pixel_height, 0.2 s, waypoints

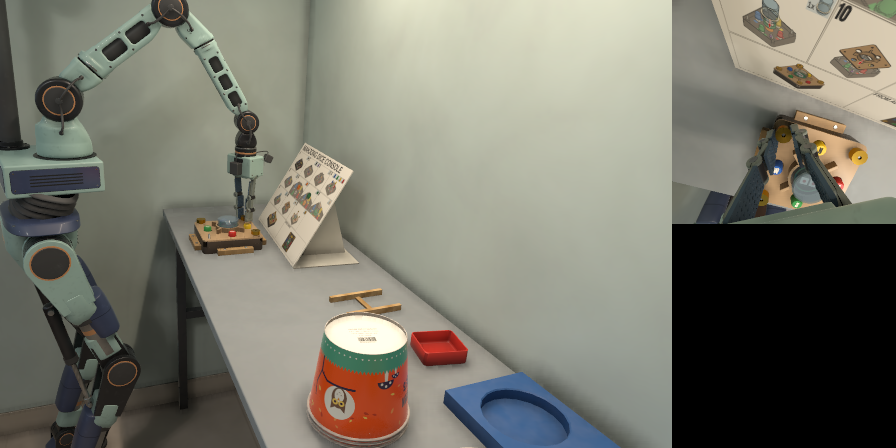R -248 478 1523, 0 100 0, 83 0 -55, 24. Base. Camera 543, 2 31 95, 100 -7 0

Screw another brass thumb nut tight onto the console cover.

R244212065500611499496 B500500500
